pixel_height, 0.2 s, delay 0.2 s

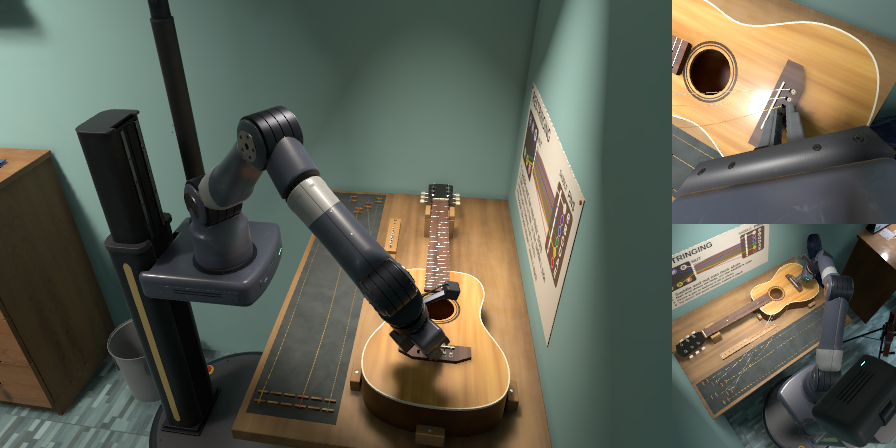R 149 715 671, 40 88 24, 51 0 -86, 10. Base. Camera 816, -2 54 84, 100 4 0

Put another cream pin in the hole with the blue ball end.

R432347106500500500498 B500500500
